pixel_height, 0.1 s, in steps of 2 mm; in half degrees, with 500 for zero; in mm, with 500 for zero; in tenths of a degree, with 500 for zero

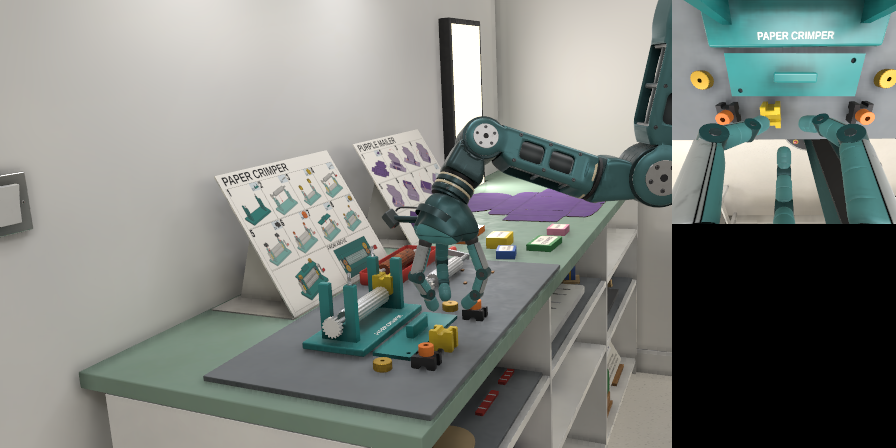R 148 332 1049, -1 100 1, 86 0 51, 41, tips 0 -28 152, 25 14 152, -25 14 152. Base. Camera 1277, -1 19 98, 100 7 0

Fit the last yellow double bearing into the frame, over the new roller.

R456309466499500499500t500500500i500500500m500500499
